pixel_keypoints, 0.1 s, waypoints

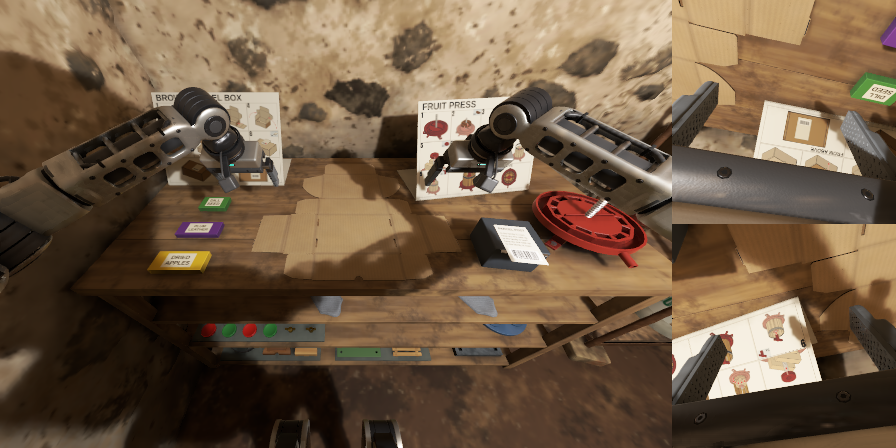R 288 -107 551, 0 32 95, -100 0 0, 110. L -209 -106 552, 1 32 95, -100 0 1, 110. Base. Head 0 45. Camera 1281, 0 -71 -71

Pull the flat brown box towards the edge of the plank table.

R627397659627438625581439625 L418396659410437625456437625 B500500500 E503497
